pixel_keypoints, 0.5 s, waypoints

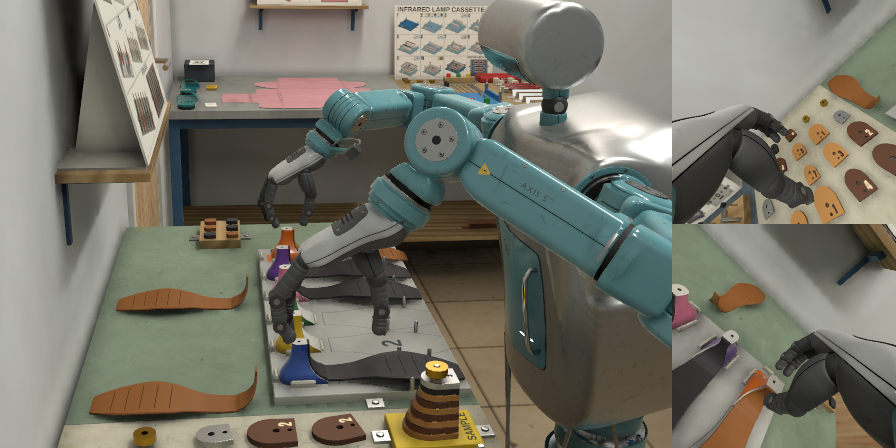R -87 -9 1615, -2 95 32, -99 2 -13, 36, tips 15 21 124, 24 72 125, 7 73 125. L -2 106 916, -2 95 32, 99 -2 12, 80, tips 15 1 124, 24 -94 125, 6 -94 125. Base. Camera 602, 2 -95 -32

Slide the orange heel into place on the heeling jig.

R455413504468506504440507504t500500500i500500500m500500500 L499487499546647499447652499t500500500i500500500m500500500 B500500500
